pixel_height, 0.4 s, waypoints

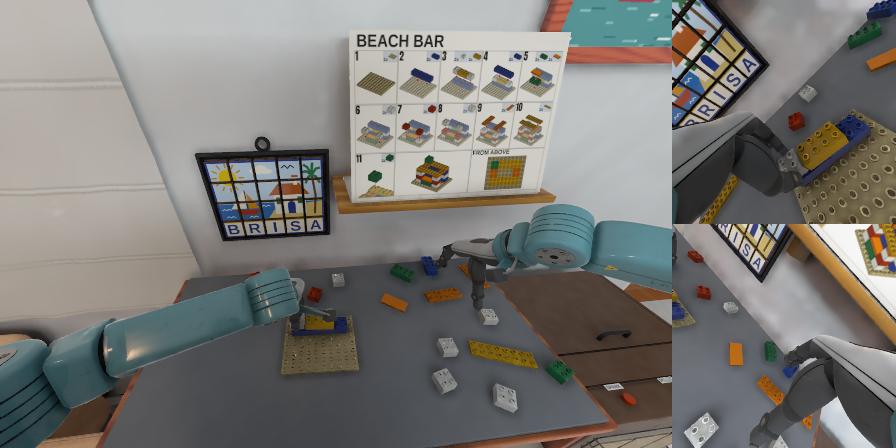R 261 396 367, 0 100 0, -28 0 96, 96, tips 15 -12 123, 21 106 124, 4 106 125. L -88 484 344, 0 100 0, 8 0 -100, 16, tips 15 -24 124, 15 -65 125, 7 -45 62. Base. Head -16 34. Camera 548, 0 56 83, 100 0 0

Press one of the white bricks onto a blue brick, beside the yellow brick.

R457281152 L297317060500502500484t501479494i504521492m500500500 B500500500 E500500
